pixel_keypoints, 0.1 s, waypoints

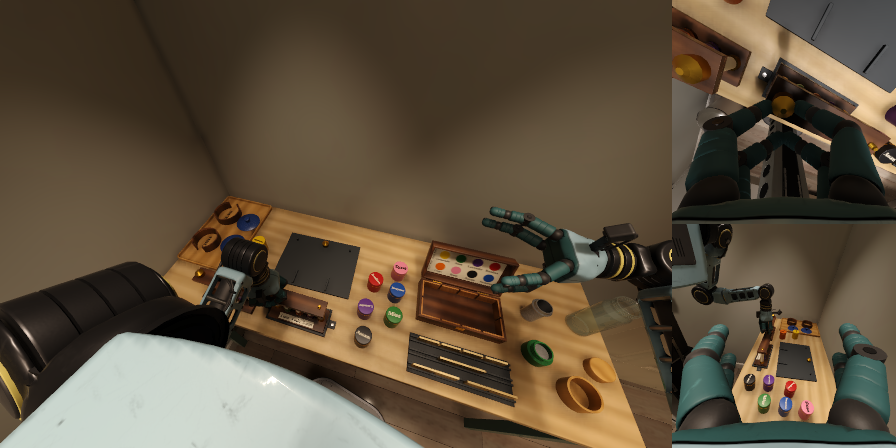R 285 43 400, -97 -9 23, 20 -84 50, 112, tips 19 -66 131, 19 66 131, -19 66 131, -19 -66 131. L -179 202 634, 1 62 78, 98 -16 11, 19, tips 19 17 130, 19 -18 131, -19 -5 126, -19 5 126. Base. Camera 748, 0 -63 -78

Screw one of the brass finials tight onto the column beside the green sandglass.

R744549500667591500656489500 L419578503435609494428604509t500489496i500519493m500504499r500496499 B500500500
